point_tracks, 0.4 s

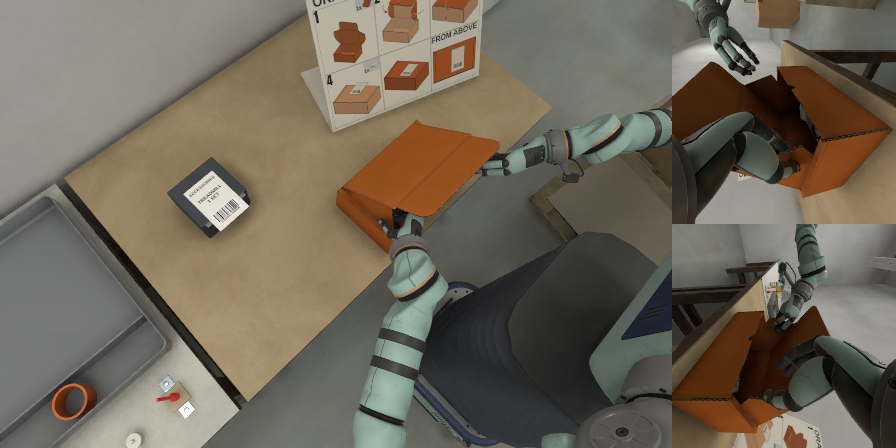R 290 -123 817, -62 -14 77, -74 42 -52, 31, tips 13 17 104, 18 61 105, 4 61 105. L 101 -15 804, -53 -25 81, -63 76 -18, 0, tips 12 -25 104, 17 -35 103, 4 -38 104. Base. Camera 858, 5 -34 -94
0: (542.0, 162.7, 0.725)
1: (488.0, 156.6, 0.831)
2: (473.7, 165.4, 0.804)
3: (0.013, 0.017, 0.104)
4: (0.018, 0.061, 0.105)
5: (0.004, 0.061, 0.105)
10: (430.8, 231.6, 0.707)
11: (383.5, 219.2, 0.803)
12: (389.7, 211.5, 0.806)
13: (0.012, -0.025, 0.104)
14: (0.017, -0.035, 0.103)
15: (0.004, -0.038, 0.104)
base: (0.000, 0.000, 0.000)

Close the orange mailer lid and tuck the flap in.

0: (557.9, 164.4, 0.705)
1: (493.2, 167.2, 0.803)
2: (482.9, 171.5, 0.766)
10: (430.5, 231.6, 0.708)
11: (383.3, 219.3, 0.803)
12: (389.5, 211.6, 0.807)
13: (0.017, -0.039, 0.100)
14: (0.016, -0.027, 0.099)
15: (0.004, -0.036, 0.103)
